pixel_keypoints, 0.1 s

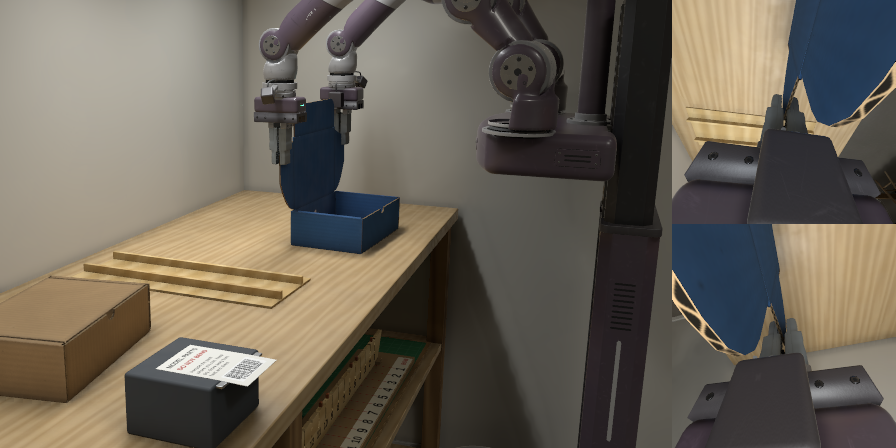R 13 -204 1917, 0 97 23, -93 -9 36, 9. L -112 -134 1620, 0 97 22, 93 9 -37, 8. Base. Camera 447, 2 -97 -23

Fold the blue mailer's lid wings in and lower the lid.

R505297500509373501501372499 L444311500450401501439400499 B500500500
